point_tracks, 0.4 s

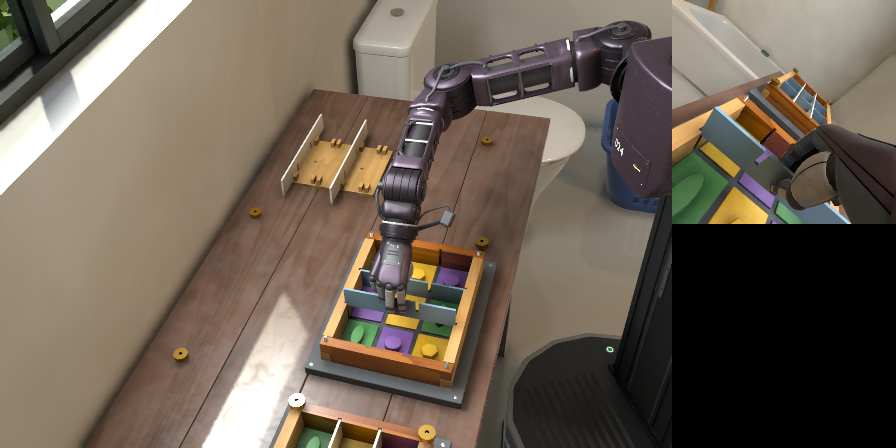R 109 139 1321, 7 80 59, -31 58 -75, 0, tips 13 35 104, 20 45 105, 5 45 104, -8 36 47, -18 35 42. Base. Camera 1076, -7 -74 -67
0: (397.0, 249.8, 1.250)
1: (399.9, 300.7, 1.329)
2: (397.1, 308.5, 1.314)
3: (0.013, 0.035, 0.104)
4: (0.020, 0.045, 0.105)
5: (0.005, 0.045, 0.104)
6: (-0.008, 0.036, 0.047)
7: (-0.018, 0.035, 0.042)
base: (0.000, 0.000, 0.000)

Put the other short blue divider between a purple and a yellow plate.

0: (398.3, 251.0, 1.256)
1: (400.1, 303.4, 1.332)
2: (397.2, 310.8, 1.317)
3: (0.019, 0.071, 0.079)
4: (0.015, 0.023, 0.092)
5: (0.004, 0.026, 0.092)
